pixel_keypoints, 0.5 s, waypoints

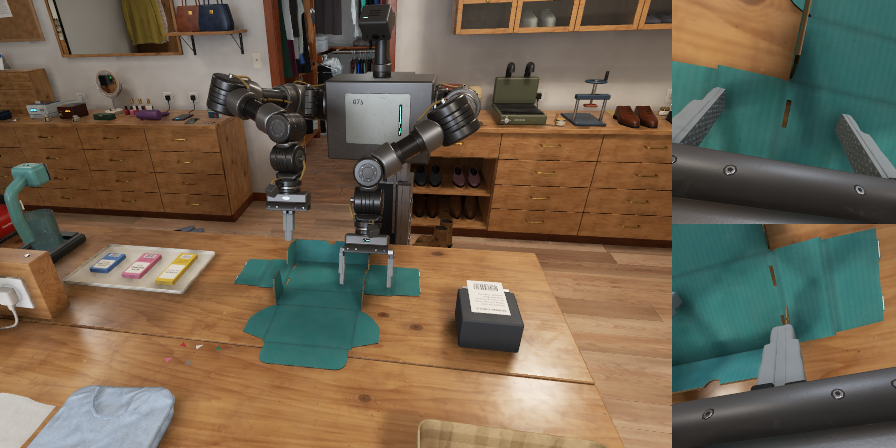R -127 32 1113, -1 98 20, -99 -4 16, 0. L 76 147 1059, -4 100 2, -99 -5 16, 110. Base. Camera 638, -3 -89 -46

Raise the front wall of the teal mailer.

R454463523458527523451526523 L529524499501590507554595506 B500500500
